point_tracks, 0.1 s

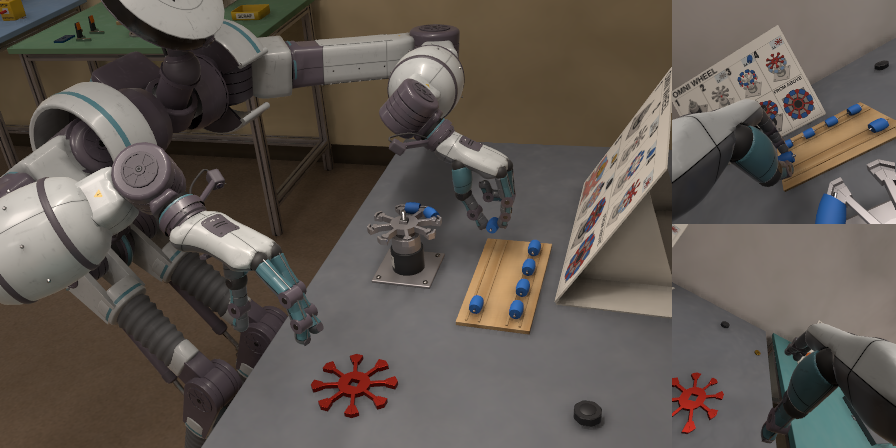R -84 129 1021, 32 92 24, 69 -5 -72, 119, tips 21 -14 152, 30 130 154, 6 130 155. L 285 -10 1413, 26 90 35, -89 8 46, 5, tips 21 -39 153, 24 -75 155, 9 -54 84. Camera 815, -13 -85 -50
0: (239.1, 237.8, 0.992)
1: (239.7, 319.1, 1.071)
2: (306.2, 323.1, 0.970)
3: (0.021, -0.014, 0.152)
4: (0.030, 0.130, 0.154)
5: (0.006, 0.130, 0.155)
10: (478.5, 156.4, 1.371)
11: (484.9, 218.3, 1.418)
12: (498.4, 217.1, 1.407)
13: (0.021, -0.039, 0.153)
14: (0.024, -0.075, 0.155)
15: (0.009, -0.054, 0.084)

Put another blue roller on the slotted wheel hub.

0: (239.0, 237.3, 0.992)
1: (239.6, 318.8, 1.071)
2: (306.1, 322.7, 0.970)
10: (462.9, 136.4, 1.359)
11: (473.8, 199.4, 1.402)
12: (484.0, 198.6, 1.391)
13: (0.022, -0.049, 0.150)
14: (0.025, -0.065, 0.152)
15: (0.009, -0.054, 0.081)
